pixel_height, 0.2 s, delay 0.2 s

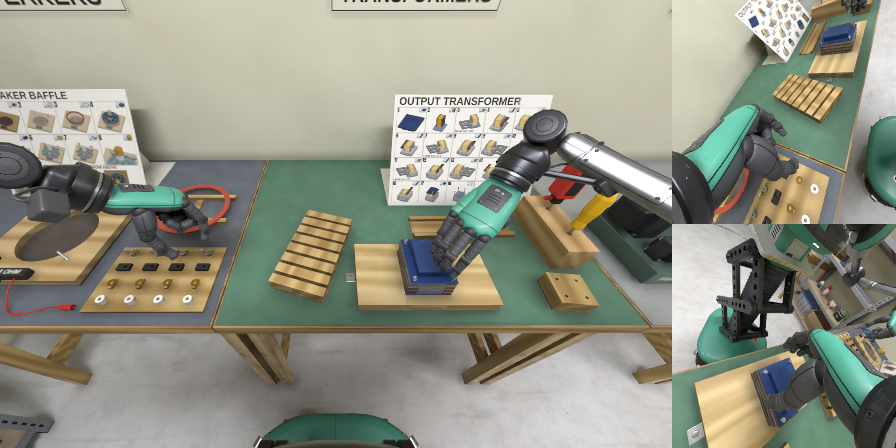R 240 374 271, -4 100 -3, -75 -5 -66, 83, tips 15 0 124, 21 98 125, 4 98 125, -12 99 122, -28 99 105. L -265 350 280, 12 99 -12, -70 -1 -71, 26, tips 15 -18 125, 15 -75 126, 6 -43 74, -10 -40 66, -22 -39 60. Base. Head 0 42. Camera 516, 0 73 68, 100 0 0

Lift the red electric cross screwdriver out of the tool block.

R478233167498532494482t499511500i500491501m500491500r500486499l500489504 L187242165500500500499t500500500i500500500m500500500l500500500 B500500500
